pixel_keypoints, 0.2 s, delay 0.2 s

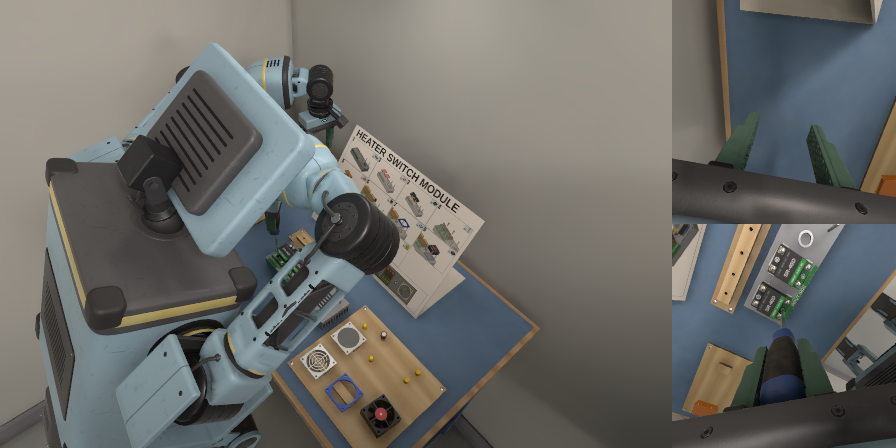R -143 -8 1013, -9 63 77, -14 76 -64, 29. L -47 -230 1300, -3 64 76, -85 38 -36, 51. Base. Camera 973, 4 -64 -76

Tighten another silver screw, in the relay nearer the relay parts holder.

R436440503439489494434498514 L483331500 B500500500
